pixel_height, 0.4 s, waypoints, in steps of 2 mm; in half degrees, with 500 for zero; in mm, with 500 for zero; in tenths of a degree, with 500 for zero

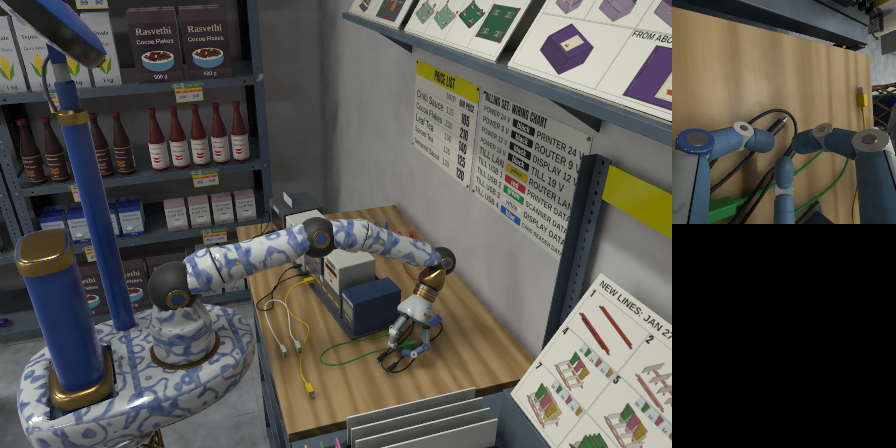R 136 895 1024, -46 76 -47, -88 -33 33, 19, tips 0 -18 132, 14 8 131, -15 9 132. Base. Camera 1790, -1 46 89, 100 2 0

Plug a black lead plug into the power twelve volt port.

R395352447505506495507t500498500i503502502m497502501 B500500500
